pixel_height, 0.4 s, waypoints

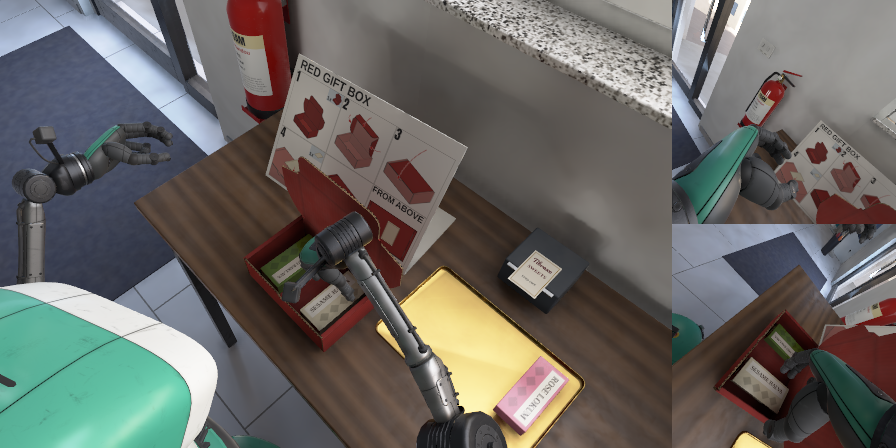R -30 797 428, 29 95 -9, -66 27 70, 70, tips 15 4 124, 23 89 125, 6 89 125, -10 40 66, -22 39 59. L -342 673 652, 94 31 11, 13 -2 -99, 30, tips 15 -25 124, 24 -69 125, 6 -70 126, -10 -40 66, -22 -39 59. Base. Camera 925, -3 82 57, 100 3 0

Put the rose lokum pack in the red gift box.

R397303188516499499499t500499500i500500500m500500500r500500500l501500499 L163147252500500500501t500501500i500500501m500500500r500500500l500500500 B500500500
